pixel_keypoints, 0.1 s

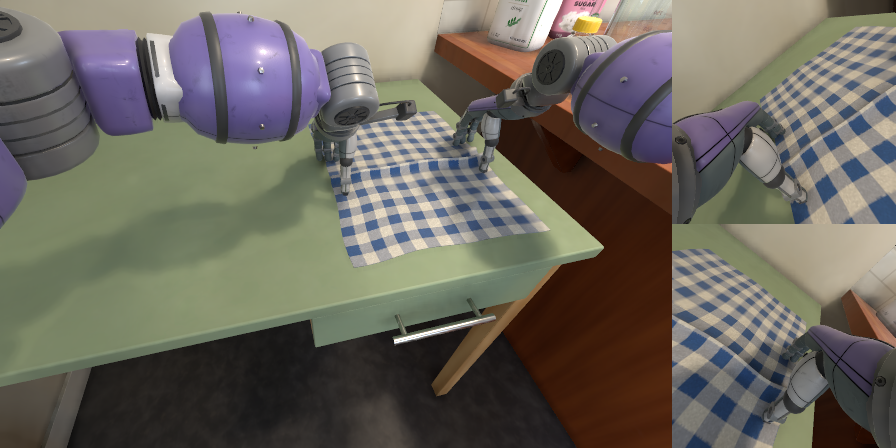R 271 -145 605, 0 69 73, -23 -71 67, 82, tips 15 0 125, 21 94 126, 4 98 125, -12 95 122. L 5 -100 562, 0 68 73, 20 71 -67, 87, tips 16 5 125, 21 -97 127, 4 -98 125, -13 -98 122. Base. Head 6 46. Camera 1148, 0 -70 -72

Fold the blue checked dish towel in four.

R655305508644412518623377498t500507500i500499500m500499500r499499500 L502330507507444515497400497t499485502i500501500m500505501r500503500 B500500500 E499500
